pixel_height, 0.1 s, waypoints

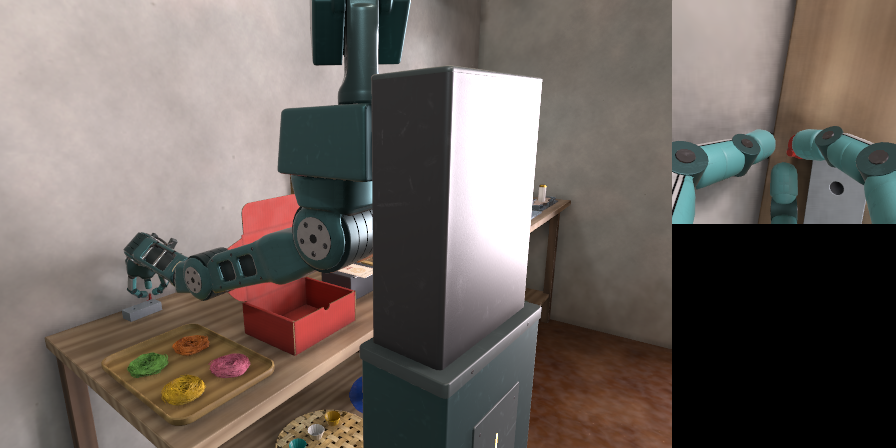R -536 443 1128, -20 86 46, 40 50 -76, 15, tips 0 -16 152, 14 8 152, -14 8 152. Base. Camera 492, -1 23 97, 100 3 0

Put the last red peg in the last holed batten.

R149292038500500499501t500500500i501500500m500500500 B500500501
